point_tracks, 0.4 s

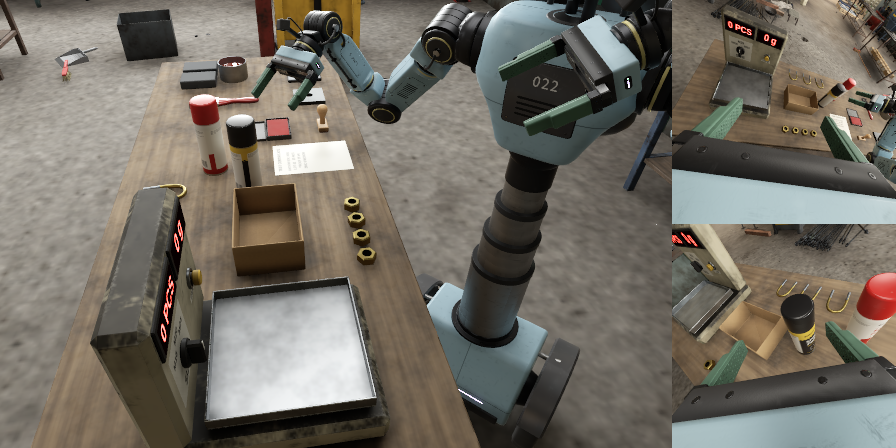R -139 -286 1082, -52 84 -16, -76 -37 54, 110. L 243 -167 625, -86 36 36, -4 -76 65, 110. Camera 705, 0 -77 -64
0: (301.9, 55.4, 1.101)
1: (294.2, 103.5, 1.047)
2: (254.6, 90.4, 1.117)
10: (618.9, 50.5, 0.582)
11: (506.6, 68.1, 0.667)
12: (536.1, 126.5, 0.583)

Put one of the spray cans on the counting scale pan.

0: (296.4, 67.2, 1.124)
1: (282.3, 117.7, 1.084)
2: (250.8, 99.1, 1.161)
10: (619.8, 49.0, 0.581)
11: (507.2, 67.6, 0.667)
12: (537.3, 125.4, 0.582)
